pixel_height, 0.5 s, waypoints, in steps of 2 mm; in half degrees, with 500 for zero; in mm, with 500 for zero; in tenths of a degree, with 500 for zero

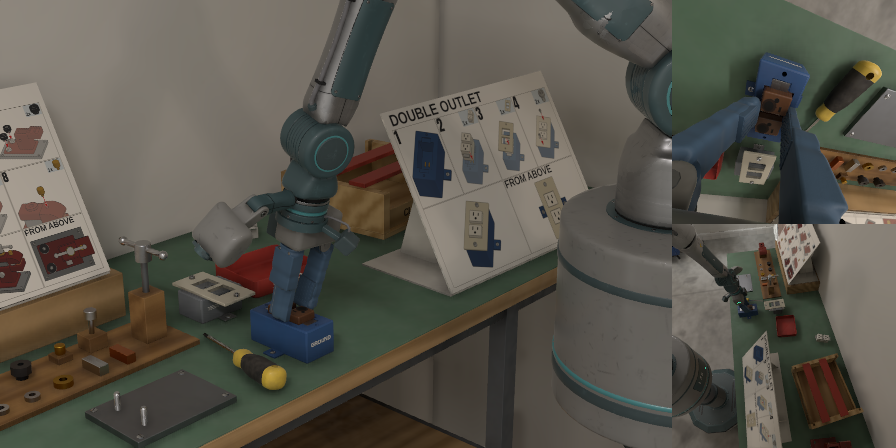R -81 632 1412, -21 98 8, -67 -8 -74, 31. Base. Camera 1555, 0 34 94, 100 1 0

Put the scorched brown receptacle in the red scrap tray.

R281281479500497501487 B500500500
